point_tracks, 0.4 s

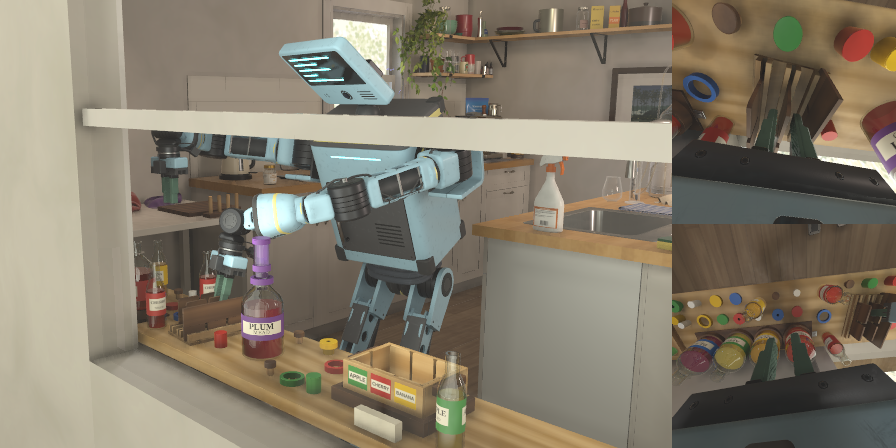R -481 -73 2033, 0 99 17, 79 10 -61, 20. L -302 197 1827, -20 98 0, 63 13 -76, 20. Base. Camera 599, 0 -98 -18
0: (167.9, 156.4, 2.013)
1: (165.2, 197.2, 2.045)
2: (174.1, 198.3, 2.021)
10: (228.8, 253.6, 1.827)
11: (223.4, 300.3, 1.812)
12: (215.7, 297.0, 1.842)
base: (0.000, 0.000, 0.000)

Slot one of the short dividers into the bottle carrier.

0: (167.9, 156.3, 2.013)
1: (164.5, 197.0, 2.047)
2: (174.8, 198.3, 2.019)
10: (229.0, 253.9, 1.827)
11: (221.7, 299.7, 1.819)
12: (217.8, 298.1, 1.835)
